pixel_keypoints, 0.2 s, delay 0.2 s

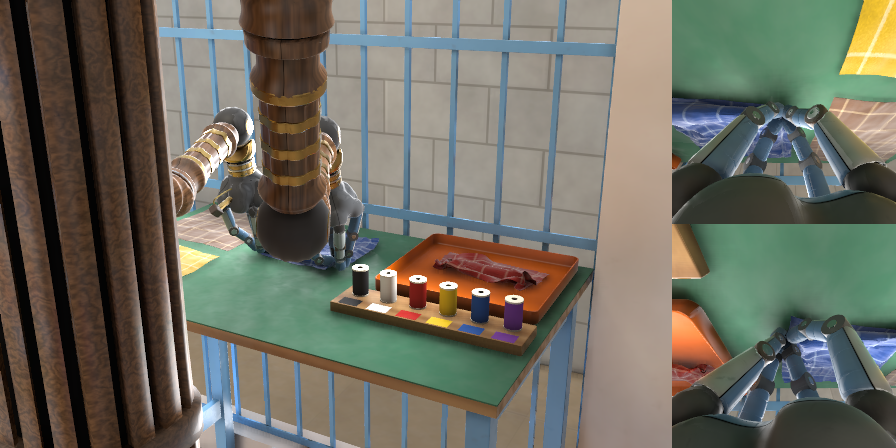R 6 74 1627, 13 86 50, -25 -45 85, 0, tips 0 -8 183, 18 0 169, 3 4 181, -10 0 184. L -173 41 1730, 14 85 50, -96 25 -16, 2, tips 0 8 179, 10 0 181, -1 -14 179, -9 -3 179. Base. Camera 618, -2 -94 -33

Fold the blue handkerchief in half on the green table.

R494477499505561491499543507t500480496i511500510m497525499r481500496 L412457499411532497433523500t500519500i518500497m501484499r478503501 B500500500
